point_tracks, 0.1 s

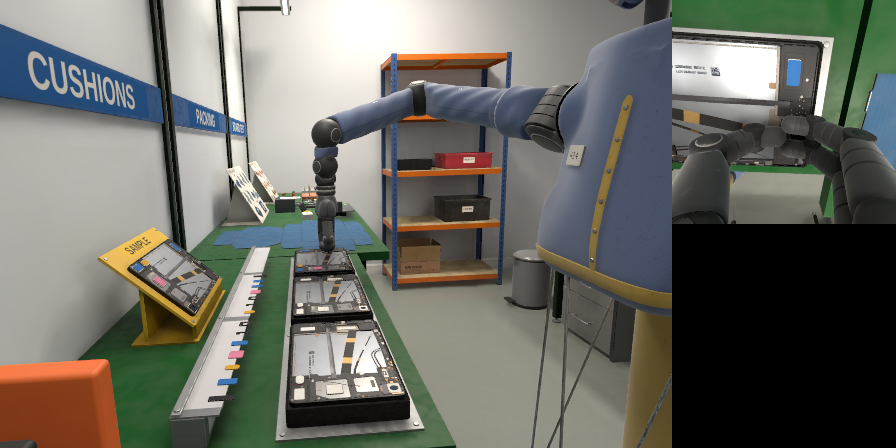R -27 83 1339, 2 98 19, -7 -19 98, 0, tips 0 -9 156, 15 6 158, -15 7 157. Base. Camera 1163, -3 -98 -18
0: (325.5, 211.7, 1.316)
1: (326.7, 250.2, 1.329)
2: (326.4, 248.6, 1.348)
3: (0.000, -0.009, 0.156)
4: (0.015, 0.006, 0.158)
5: (-0.015, 0.007, 0.157)
base: (0.000, 0.000, 0.000)

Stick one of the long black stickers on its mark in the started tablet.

0: (325.2, 211.4, 1.316)
1: (326.5, 249.8, 1.328)
2: (326.2, 248.3, 1.348)
3: (0.000, -0.011, 0.158)
4: (0.015, 0.008, 0.160)
5: (-0.015, 0.009, 0.160)
base: (0.000, 0.000, 0.001)
